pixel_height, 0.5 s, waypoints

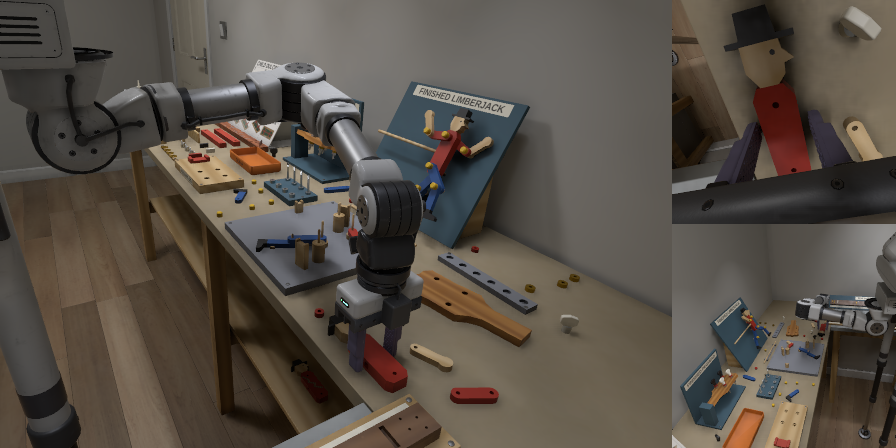R 76 425 479, 0 100 0, 84 0 54, 49. Base. Camera 440, 2 43 90, 100 -5 0

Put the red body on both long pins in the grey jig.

R372353015500500500476 B500500500
